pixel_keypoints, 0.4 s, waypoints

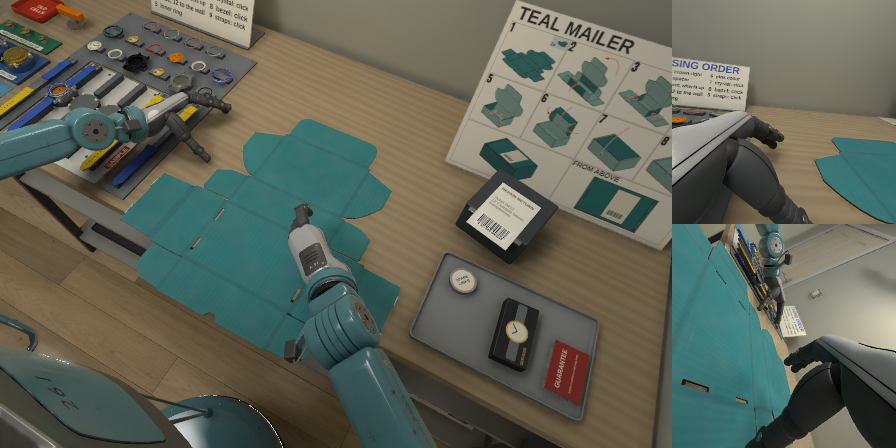R -26 38 676, 16 -2 99, -49 -87 6, 96, tips 16 -12 123, 21 106 124, 4 106 125. L -242 -189 835, 77 37 52, -20 91 -35, 96, tips 9 14 122, 21 -106 124, 4 -106 125. Base. Camera 652, 4 -52 -86

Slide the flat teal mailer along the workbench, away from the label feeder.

R402553473442605469426500482t499500500 L335303530380385514400320522t505497502 B500500500
